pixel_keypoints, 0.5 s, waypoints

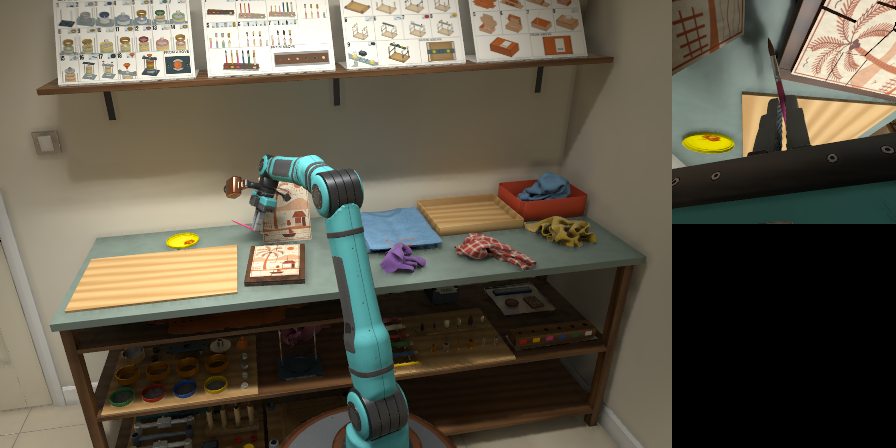R -290 11 1939, -30 94 18, 57 32 -76, 6. Base. Camera 905, -3 -91 -42

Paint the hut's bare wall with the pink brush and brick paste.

R403455517385493515385495519 B500500500
